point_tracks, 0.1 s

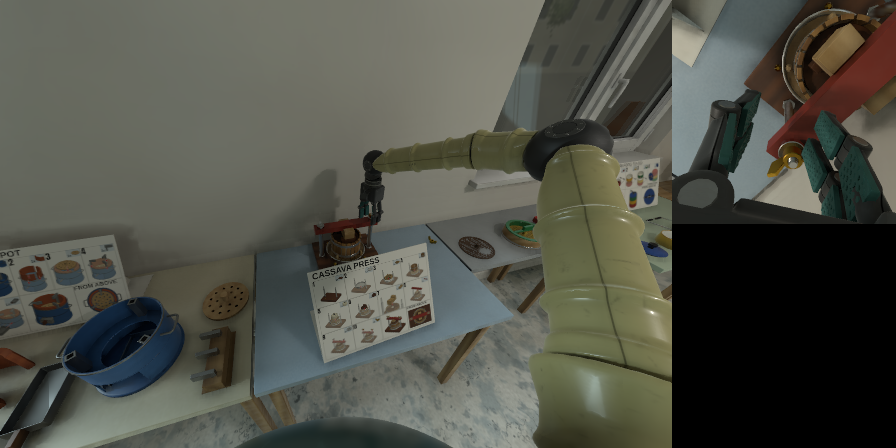R 140 -33 933, 1 80 60, -64 -46 62, 55. Base. Camera 779, 0 -80 -60
0: (371.2, 189.6, 0.860)
1: (375.4, 219.2, 0.909)
2: (362.2, 211.3, 0.956)
base: (0.000, 0.000, 0.000)

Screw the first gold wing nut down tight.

0: (373.3, 186.4, 0.883)
1: (377.6, 215.3, 0.933)
2: (363.9, 208.1, 0.977)
